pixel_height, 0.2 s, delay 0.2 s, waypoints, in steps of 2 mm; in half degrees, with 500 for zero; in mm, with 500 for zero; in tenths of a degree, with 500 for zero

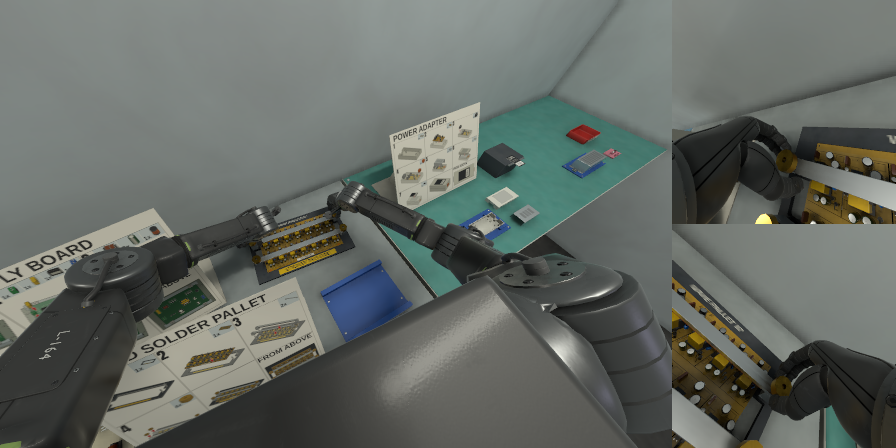R -3 653 492, 0 100 -2, -43 2 90, 19, tips 12 24 104, 20 55 105, 5 57 105, -8 34 49, -18 33 45. L -278 654 371, 1 100 0, 95 -1 -31, 34, tips 13 -16 105, 20 -62 105, 5 -62 105, -8 -34 53, -18 -33 49. Base. Camera 1499, 0 83 56, 100 0 0

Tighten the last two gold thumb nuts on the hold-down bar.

R334211423503582499485t502511497i500495499m500493498r500500499l500501499 L251241424500463502499t500500500i500501500m500500500r500500503l500500501 B500500500
